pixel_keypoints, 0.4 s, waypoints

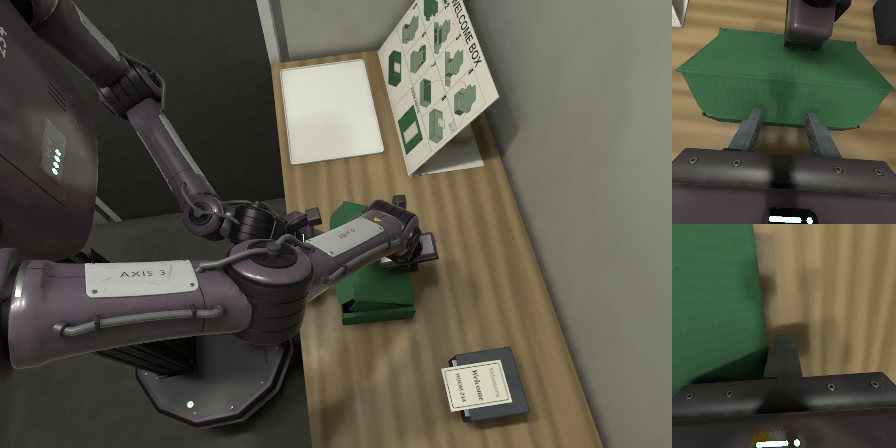R 169 78 974, 30 26 92, 94 -22 -25, 0. L -10 63 914, 64 27 72, 10 90 -43, 50. Base. Camera 1775, -3 -42 -91

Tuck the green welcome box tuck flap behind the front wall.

R560538506570554503581550499 L456528517499572515496525515 B500500500
